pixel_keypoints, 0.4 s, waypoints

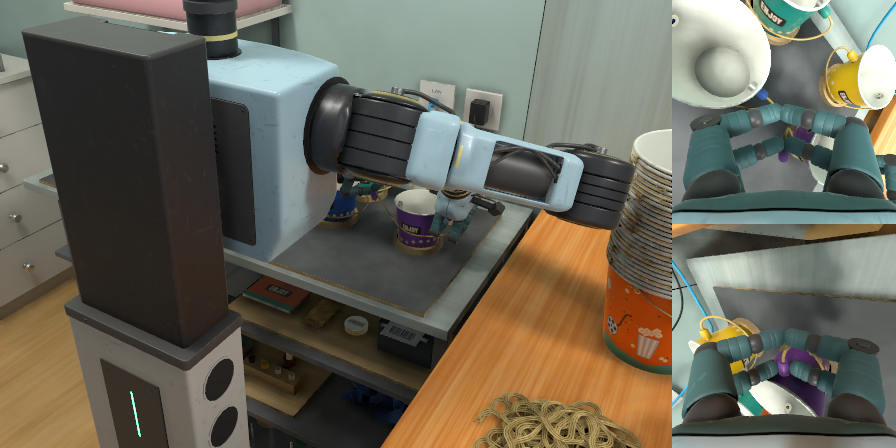R 238 1 1288, 15 51 85, -50 78 -38, 0, tips 19 -6 109, 19 7 109, -19 13 109, -19 -13 109. L 71 -77 1332, 28 50 82, 93 -36 -9, 0, tips 19 3 110, 19 -8 112, -19 -7 109, -19 7 110. Base. Camera 707, 1 -87 -50

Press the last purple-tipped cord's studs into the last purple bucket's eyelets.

R619449500t500501498i500499499m500496499r500504499 L519407496534451501528462495t500496497i500508495m500505497r500495496 B500500500
